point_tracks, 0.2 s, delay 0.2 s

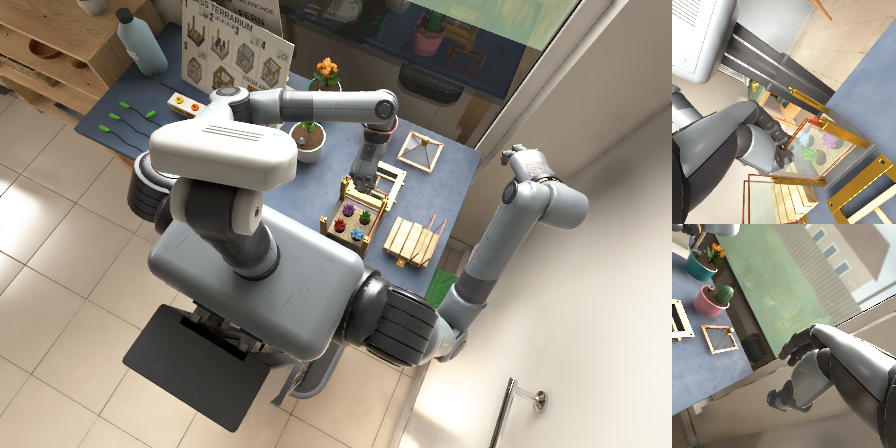R 415 -115 852, 20 8 98, -9 -99 10, 51, tips 17 13 123, 27 80 124, 6 80 124, -13 40 66. L 82 -105 993, 20 56 80, 52 -75 40, 0, tips 16 -38 123, 24 -51 125, 6 -51 124, -14 -43 56. Base. Camera 1924, 3 -34 -94
0: (526.6, 161.7, 0.735)
1: (512.4, 188.9, 0.849)
2: (508.3, 159.7, 0.856)
3: (0.017, 0.013, 0.123)
4: (0.027, 0.080, 0.124)
5: (0.006, 0.080, 0.124)
6: (-0.013, 0.040, 0.066)
10: (358.6, 153.7, 0.897)
11: (366.6, 182.4, 0.997)
12: (363.1, 187.5, 0.989)
13: (0.016, -0.038, 0.123)
14: (0.024, -0.051, 0.125)
15: (0.006, -0.051, 0.124)
16: (-0.014, -0.043, 0.056)
base: (0.000, 0.000, 0.000)

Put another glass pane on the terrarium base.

0: (526.6, 161.8, 0.735)
1: (512.5, 189.0, 0.849)
2: (508.3, 159.8, 0.856)
4: (0.026, 0.080, 0.124)
10: (358.0, 160.0, 0.926)
11: (365.7, 187.0, 1.027)
12: (362.3, 192.0, 1.019)
13: (0.020, -0.064, 0.112)
14: (0.023, -0.036, 0.117)
15: (0.006, -0.040, 0.118)
